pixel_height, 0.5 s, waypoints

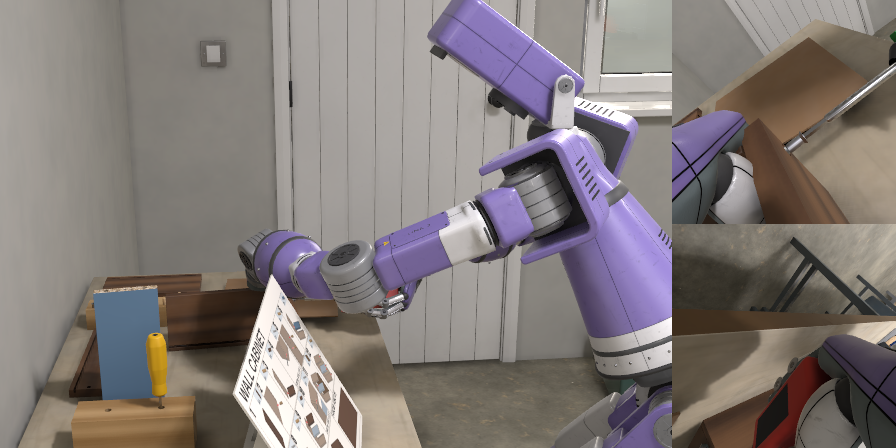R 53 713 1792, -98 6 -17, 18 55 -82, 35, tips 8 22 123, 27 68 125, 6 75 125, -13 64 121. L -136 752 1753, 1 100 1, 8 1 -100, 11, tips 11 -31 124, 20 -57 125, 4 -57 123, -12 -55 121. Base. Camera 791, 0 29 96, 100 1 0

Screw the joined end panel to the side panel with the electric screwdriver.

R357297079497500499486t514549476i493474490m499480494r501497499 L276331020501501502489t507473490i500512495m500503499r500502499 B501500500
